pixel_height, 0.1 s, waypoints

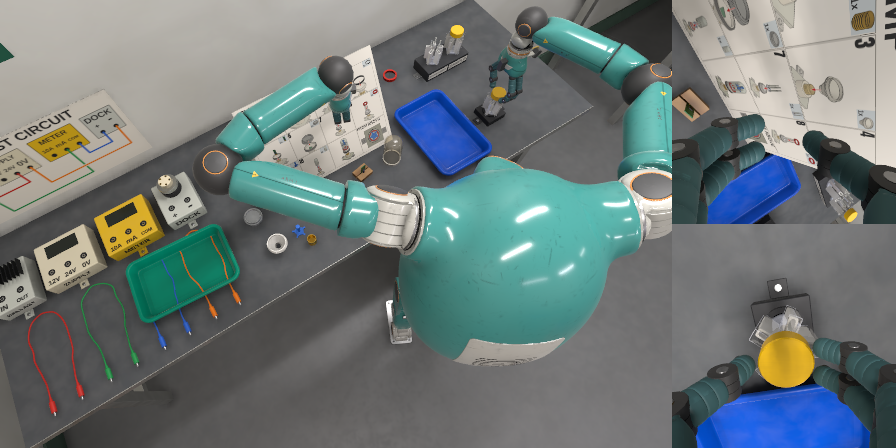R 448 961 830, 0 100 -2, 43 -2 -90, 43, tips 0 -30 146, 12 29 147, -12 30 147. L -28 826 683, 0 90 43, -15 -43 89, 28, tips 0 23 146, 12 -22 147, -12 -22 147. Base. Camera 1074, -4 92 39, 100 5 0

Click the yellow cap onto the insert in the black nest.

R499088118500500500502t500498500i500502500m500501500 L339104249500500500501t500500500i500500500m500500500 B500500500
